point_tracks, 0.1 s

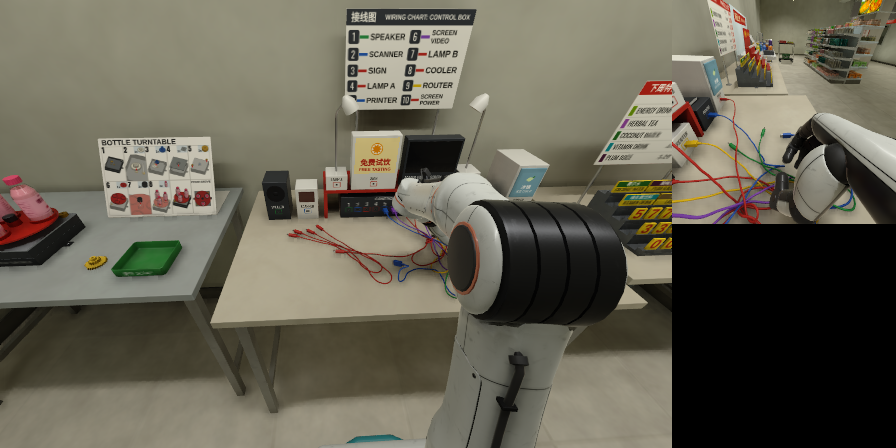R 364 47 827, 18 39 90, 94 20 -28, 7, tips 25 47 154, 25 87 156, 9 62 105, -14 57 94, -31 55 84. Base. Head -3 37. Camera 622, 0 -80 -60
0: (459.3, 222.9, 0.719)
1: (445.6, 236.9, 0.831)
2: (454.5, 238.7, 0.823)
3: (0.025, 0.047, 0.154)
4: (0.025, 0.087, 0.156)
5: (0.009, 0.062, 0.105)
6: (-0.014, 0.057, 0.094)
7: (-0.031, 0.055, 0.084)
base: (0.000, 0.000, 0.000)
head: (-0.051, 0.644)

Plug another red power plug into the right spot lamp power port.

0: (448.3, 225.4, 0.709)
1: (432.5, 239.3, 0.821)
2: (441.3, 240.4, 0.817)
6: (-0.014, 0.058, 0.094)
7: (-0.030, 0.055, 0.084)
